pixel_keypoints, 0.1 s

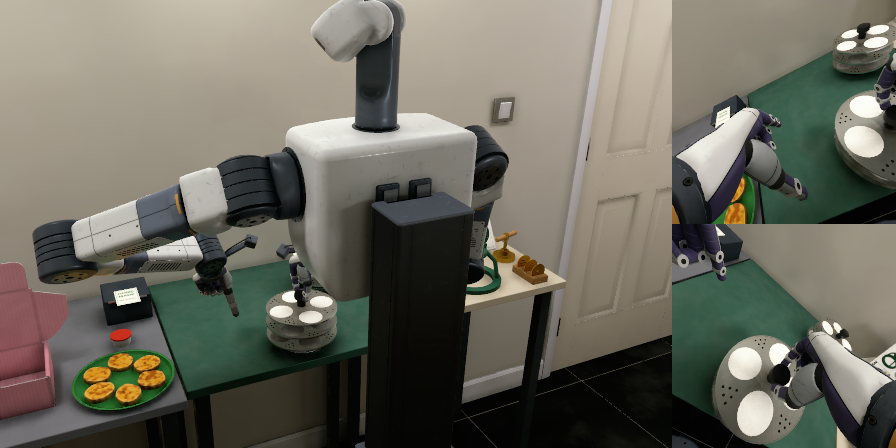R -87 173 1609, -1 92 38, -48 -34 81, 17, tips 14 25 124, 15 69 125, 7 45 63, -10 42 56, -22 41 51. L -260 183 1551, 23 85 48, 42 36 -84, 71, tips 15 12 123, 16 -106 124, 6 -44 74, -10 -40 66, -22 -39 60. Base. Camera 937, 1 -92 -39

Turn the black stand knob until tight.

R463537499465605503464599496t502517496i503482495m500500500r500500500l500500501 L376551500396624502387600498t500500500i500500500m500500500r500500499l500500500 B500500500
